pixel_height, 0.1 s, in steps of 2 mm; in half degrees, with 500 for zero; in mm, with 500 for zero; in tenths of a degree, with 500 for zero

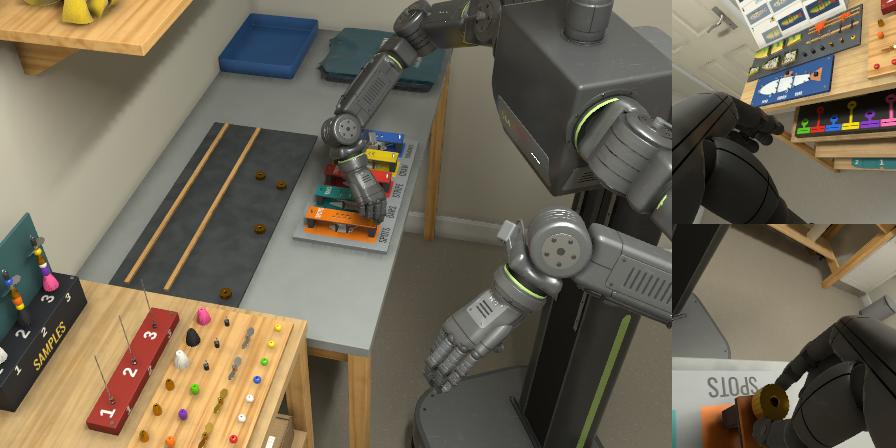R 57 1077 1217, 0 100 -1, 58 0 -82, 14, tips 13 21 104, 13 57 105, 5 37 62, -8 34 55, -18 33 50. L 146 757 580, 0 100 0, 91 0 41, 81, tips 13 10 103, 18 -89 104, 3 -90 105, -11 -90 102, -24 -88 86. Base. Camera 1963, -1 67 74, 100 2 0

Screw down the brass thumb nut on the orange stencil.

R371215444500525500497t500501500i500499500m500500500l500500500 L464359603500500500500 B500500500
